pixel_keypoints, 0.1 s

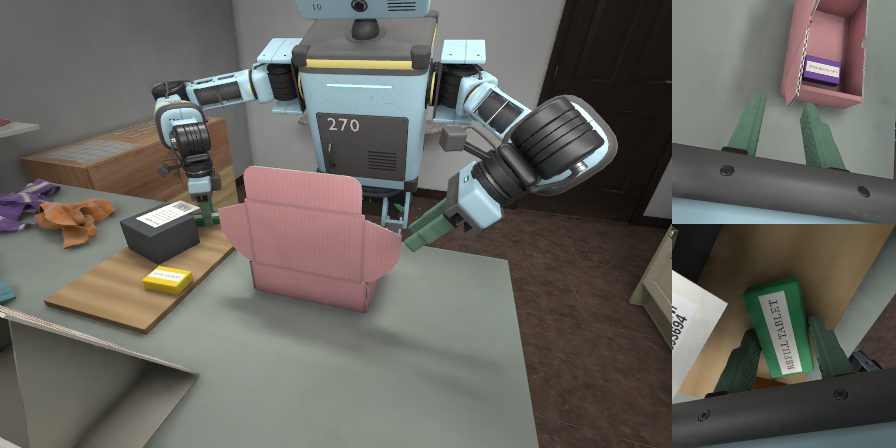R -335 -19 900, 1 87 49, -26 -48 84, 46. L 121 16 508, -63 54 56, 32 -48 82, 34. Base. Camera 1305, -1 -87 -49

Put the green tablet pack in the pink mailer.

R364424500372496504374481497 L649442500 B500500500
